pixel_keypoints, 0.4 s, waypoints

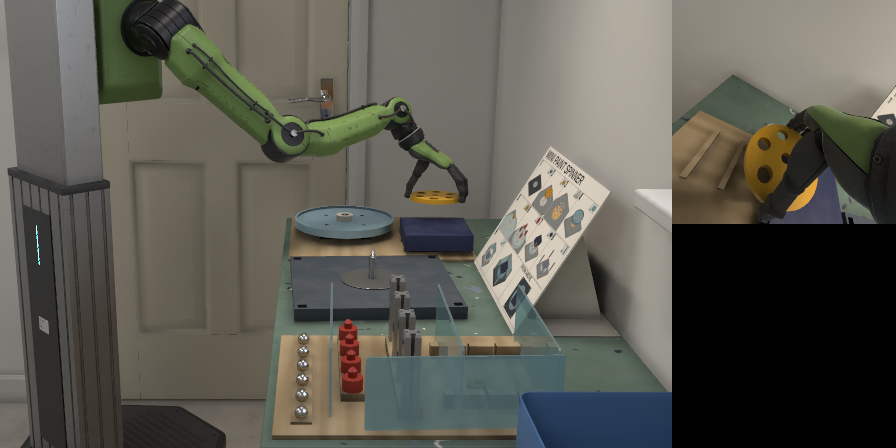R 237 -67 2217, -1 96 27, 99 5 -12, 96, tips 15 -19 120, 21 111 121, 4 111 123, -12 108 121. Base. Camera 627, 1 -96 -27

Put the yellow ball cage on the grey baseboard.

R600382499t497508501i500489504m500492502r501495501 B500500375
